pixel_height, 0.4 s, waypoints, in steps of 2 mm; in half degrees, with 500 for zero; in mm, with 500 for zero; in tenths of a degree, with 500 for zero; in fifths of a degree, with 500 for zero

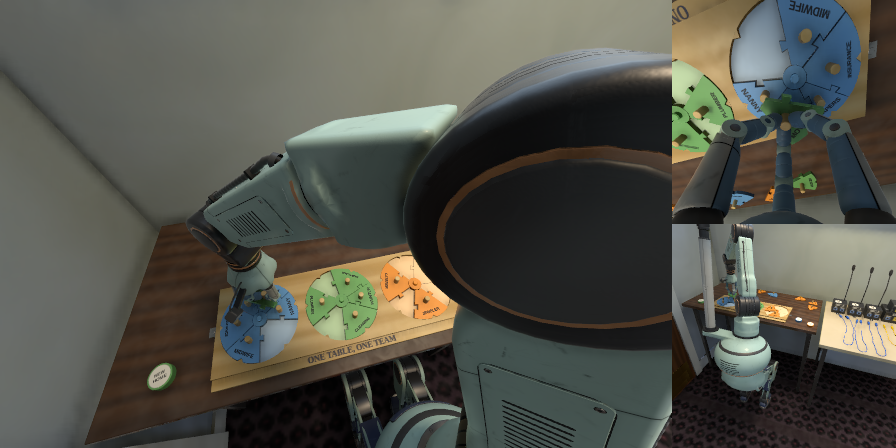R -167 504 218, -1 100 0, -83 -1 56, 7, tips 0 -11 146, 12 7 146, -8 4 146. Base. Head -13 50. Camera 1367, 0 76 65, 100 0 0

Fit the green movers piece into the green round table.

R320276432500524500493t500515492i482489488m519489486 B500500500
